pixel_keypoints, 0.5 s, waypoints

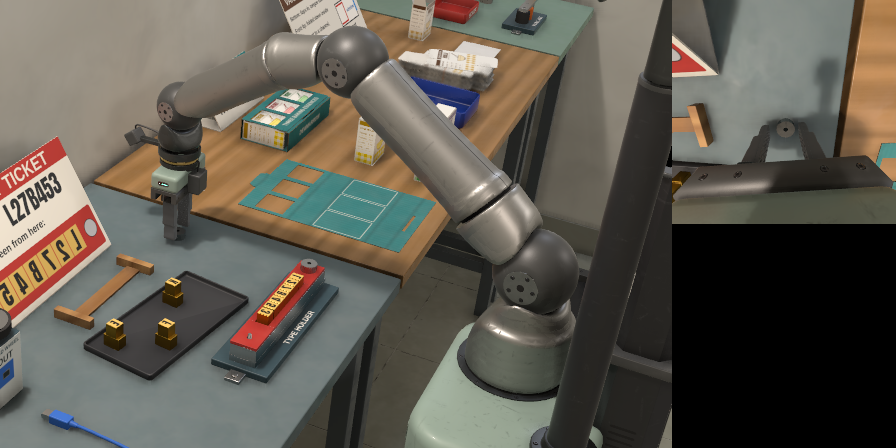R -270 2 1895, -10 86 50, 33 -45 83, 41. Camera 1006, 10 -86 -50

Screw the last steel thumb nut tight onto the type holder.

R343415503338512511344504494
